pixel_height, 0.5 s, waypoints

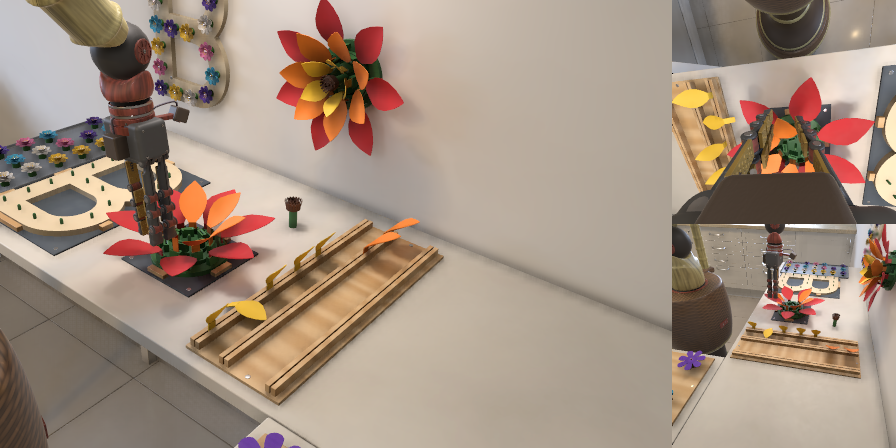R -262 549 890, 10 99 -8, -77 13 63, 35. Base. Camera 647, 3 51 86, 100 -6 0

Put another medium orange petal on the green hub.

R152228091500500500499 B500500500
